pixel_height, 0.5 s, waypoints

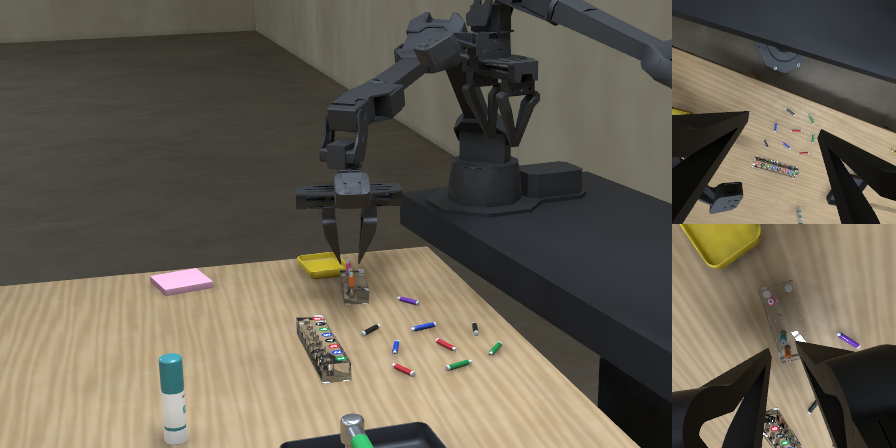R 6 478 1509, 0 100 0, 100 0 5, 24. L 210 289 1430, 3 100 -2, 33 -3 -95, 66. Camera 544, -1 27 96, 100 3 0

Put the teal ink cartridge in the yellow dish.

R350270043500500499500 L499133255
